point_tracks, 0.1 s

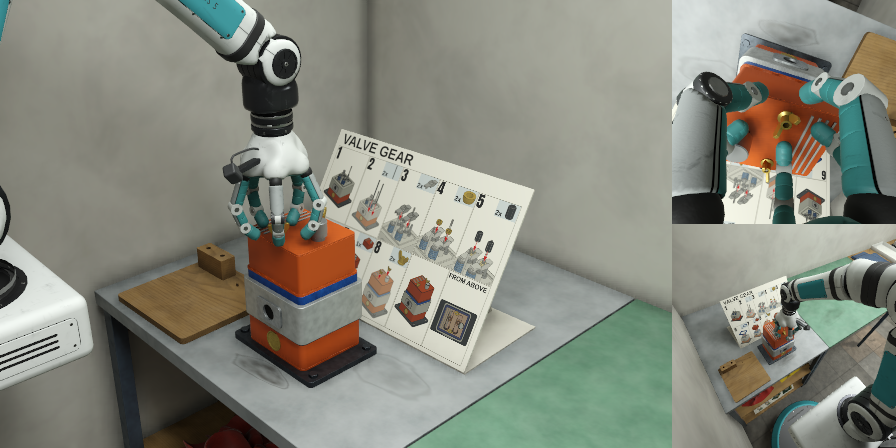R -86 3 1241, 2 91 42, -9 -42 90, 57, tips 0 -36 147, 34 -11 146, 21 29 146, -22 30 146, -40 -18 147. Base. Camera 755, -1 -91 -42
0: (272.6, 148.9, 1.191)
1: (277.7, 236.2, 1.207)
2: (276.2, 214.6, 1.276)
3: (0.000, -0.036, 0.147)
4: (0.034, -0.011, 0.146)
5: (0.021, 0.029, 0.146)
6: (-0.022, 0.030, 0.146)
7: (-0.040, -0.018, 0.147)
base: (0.000, 0.000, 0.000)

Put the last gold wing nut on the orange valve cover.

0: (274.2, 145.9, 1.192)
1: (280.2, 233.0, 1.209)
2: (275.6, 211.6, 1.277)
3: (0.000, -0.035, 0.146)
5: (0.021, 0.030, 0.146)
6: (-0.021, 0.029, 0.146)
7: (-0.043, -0.009, 0.148)
